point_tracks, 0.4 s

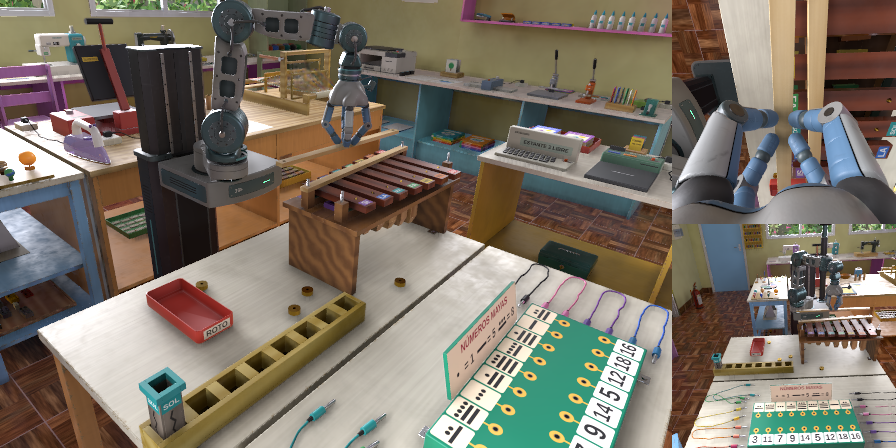R 27 -232 1280, -5 90 44, 6 44 -89, 25, tips 0 -23 156, 21 0 156, 0 21 155, -22 0 156. Base. Camera 642, 5 -90 -44
0: (347.6, 93.9, 1.227)
1: (344.3, 136.2, 1.300)
2: (345.6, 140.8, 1.259)
3: (0.000, -0.023, 0.156)
4: (0.021, 0.000, 0.156)
5: (0.000, 0.021, 0.155)
6: (-0.022, 0.000, 0.156)
base: (0.000, 0.000, 0.000)

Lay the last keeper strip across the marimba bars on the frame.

0: (380.9, 98.8, 1.173)
1: (376.3, 143.6, 1.239)
2: (377.7, 146.9, 1.212)
3: (0.000, 0.001, 0.142)
4: (-0.017, 0.000, 0.129)
5: (0.000, -0.014, 0.130)
6: (0.014, 0.000, 0.131)
